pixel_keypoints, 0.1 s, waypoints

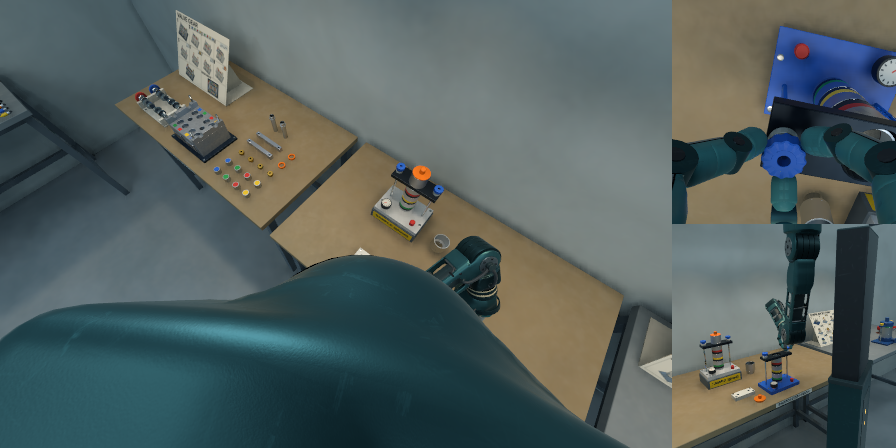R 326 221 692, 1 45 89, -53 -76 38, 27, tips 0 -22 153, 19 11 153, -19 11 152. Base. Camera 919, 0 -45 -89

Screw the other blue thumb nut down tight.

R638606500625634495609603505t500487499i510506499m489506500 B500500500
